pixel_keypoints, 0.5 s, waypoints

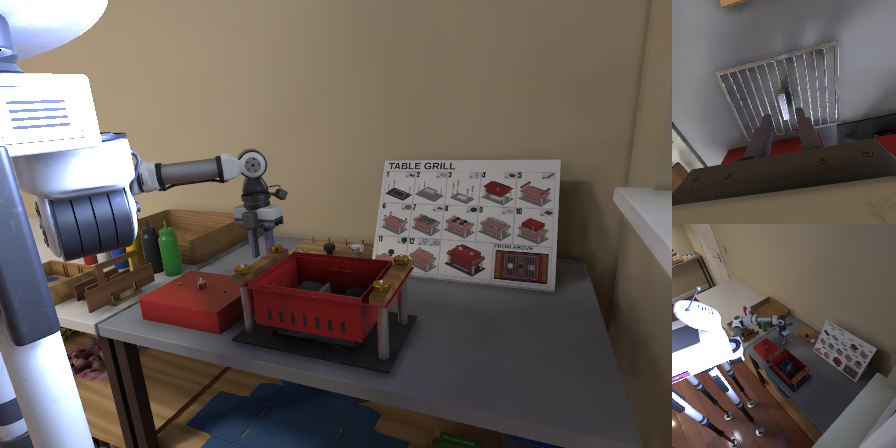R -182 72 1044, 7 96 27, 91 5 -41, 32. Base. Camera 423, -6 -96 -28

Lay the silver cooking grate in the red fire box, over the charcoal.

R424505513421571513437574514 B500500500
